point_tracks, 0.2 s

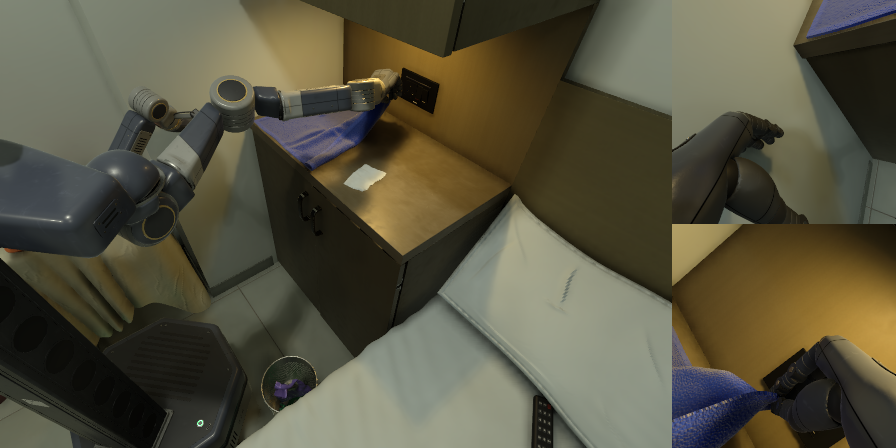R 151 -380 1058, 40 20 89, 18 -97 14, 0, tips 13 40 125, 22 51 126, 3 48 126, -12 47 122, -28 49 110. L -426 -228 1088, 0 70 72, -14 71 -69, 96, tips 15 12 123, 21 -106 124, 4 -106 125, -13 -107 122, -28 -104 102. Camera 1417, 0 -70 -72
0: (373.0, 73.0, 0.951)
1: (384.6, 99.5, 1.057)
2: (385.7, 93.3, 1.060)
3: (0.013, 0.040, 0.125)
4: (0.022, 0.051, 0.126)
5: (0.003, 0.048, 0.126)
6: (-0.012, 0.047, 0.122)
7: (-0.028, 0.049, 0.110)
10: (184.9, 113.4, 1.002)
11: (189.0, 160.2, 1.048)
12: (204.5, 138.9, 1.128)
13: (0.015, 0.012, 0.123)
14: (0.021, -0.106, 0.124)
15: (0.004, -0.106, 0.125)
16: (-0.013, -0.107, 0.122)
17: (-0.028, -0.104, 0.102)

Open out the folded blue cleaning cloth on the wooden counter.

0: (383.0, 84.4, 0.959)
1: (393.7, 109.3, 1.065)
2: (395.5, 103.1, 1.067)
3: (0.020, 0.078, 0.104)
4: (0.019, 0.027, 0.114)
5: (0.005, 0.037, 0.120)
7: (-0.027, 0.050, 0.109)
10: (184.9, 113.3, 1.002)
11: (188.9, 160.2, 1.048)
12: (204.4, 138.8, 1.128)
17: (-0.028, -0.105, 0.102)
